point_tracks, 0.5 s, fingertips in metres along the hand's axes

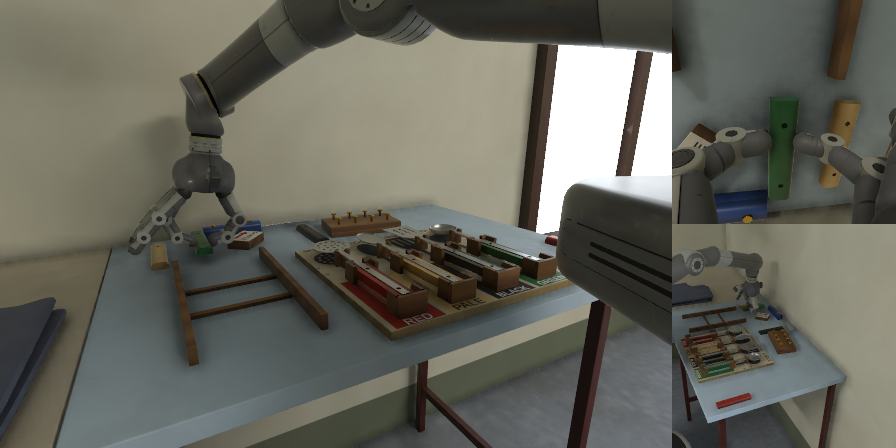R -262 39 734, -11 97 20, -89 -1 -45, 20, tips 0 -25 158, 30 113 166, 0 19 161, -30 113 166. Camera 248, -2 -97 -26
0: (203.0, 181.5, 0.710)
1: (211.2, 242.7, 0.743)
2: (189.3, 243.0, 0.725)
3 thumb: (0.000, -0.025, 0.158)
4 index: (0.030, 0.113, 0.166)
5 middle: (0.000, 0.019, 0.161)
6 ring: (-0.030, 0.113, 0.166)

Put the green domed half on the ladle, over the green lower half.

0: (241.8, 163.5, 0.685)
1: (244.7, 227.6, 0.715)
2: (230.8, 227.6, 0.703)
3 thumb: (0.000, -0.017, 0.155)
4 index: (0.030, 0.097, 0.175)
5 middle: (0.000, 0.008, 0.155)
6 ring: (-0.030, 0.098, 0.175)
